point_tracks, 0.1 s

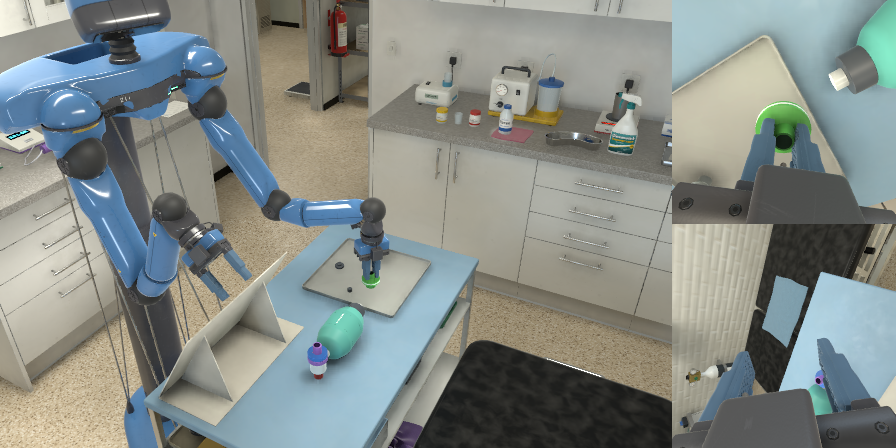R -227 135 1345, 65 76 -3, -72 64 27, 64. L 106 150 1834, 1 85 53, -93 20 -31, 20. Base. Camera 1222, -2 -85 -52
0: (198.3, 242.9, 1.348)
1: (246.1, 272.1, 1.333)
2: (220.5, 295.1, 1.356)
10: (370.9, 239.7, 1.770)
11: (363.9, 274.0, 1.828)
12: (375.9, 271.0, 1.841)
base: (0.000, 0.000, 0.000)

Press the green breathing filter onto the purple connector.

0: (198.2, 242.9, 1.348)
1: (246.0, 272.0, 1.333)
2: (220.4, 295.1, 1.356)
10: (364.9, 243.5, 1.722)
11: (360.6, 277.7, 1.784)
12: (367.0, 276.6, 1.788)
